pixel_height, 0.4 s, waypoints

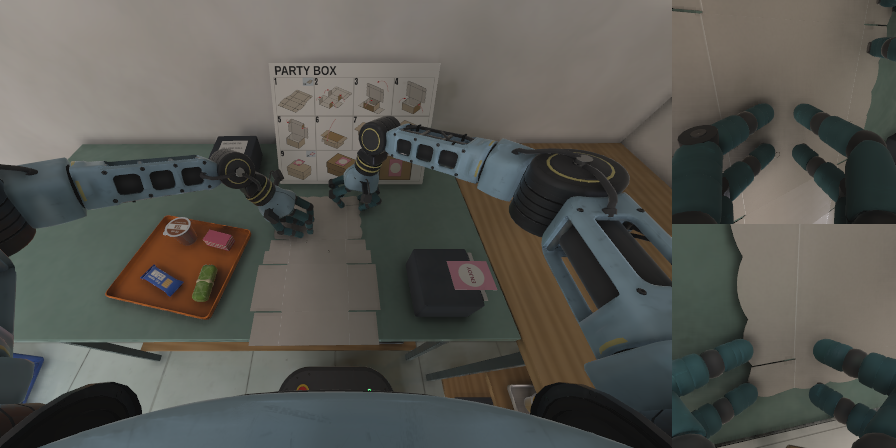R 37 511 430, -24 97 -2, -97 -24 -3, 38, tips 19 -27 112, 19 27 111, -19 26 110, -19 -28 112. L -79 494 347, 52 85 0, 85 -52 -1, 14, tips 19 15 131, 19 -15 131, -19 -15 131, -19 15 131. Base. Head 0 54. Camera 516, 0 81 58, 100 0 0

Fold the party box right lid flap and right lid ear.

R342198029498501500491t500504499i500495498m500495498r500506498 L304226016500500500508i500492502m500487503r500500500 B500500500 E501500
